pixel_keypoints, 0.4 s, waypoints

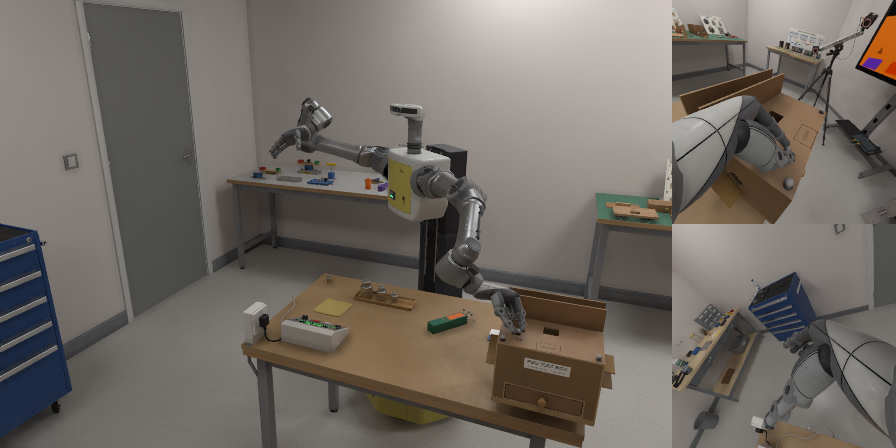R -209 -309 2046, -22 71 -67, -90 12 42, 104, tips 9 -10 133, 25 112 135, 7 113 135, -11 113 131. L 485 279 1332, 26 87 -42, -94 13 -32, 1, tips 17 -39 135, 17 -64 136, 7 -48 74, -11 -45 65. Base. Camera 962, -1 -95 -32

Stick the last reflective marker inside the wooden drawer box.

R456361500462383500436391500 L661600501676661502681660500t499495498i500504499m500500501r500500500 B500500500
